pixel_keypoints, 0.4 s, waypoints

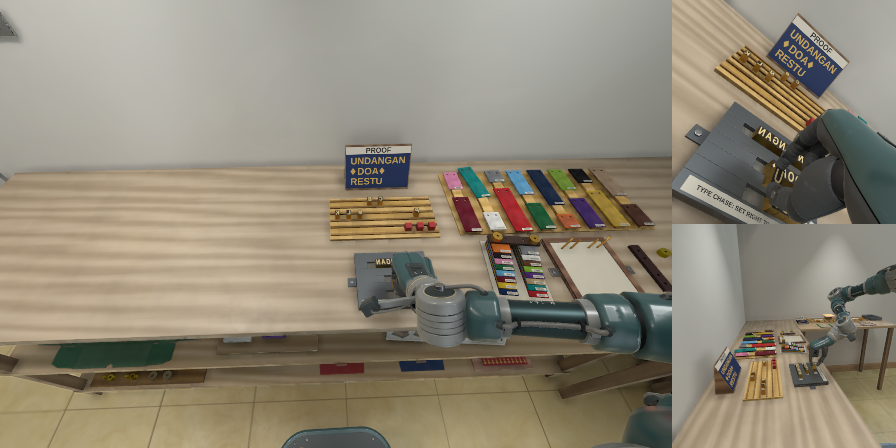R 136 129 647, 0 45 89, -3 -89 45, 6, tips 15 31 124, 16 60 125, 7 45 63, -10 43 56, -22 42 51. Base. Camera 651, 0 -62 -78

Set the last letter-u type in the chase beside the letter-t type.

R574568495561598498561586493t501510497i502490497m500499500r500499500l501499501
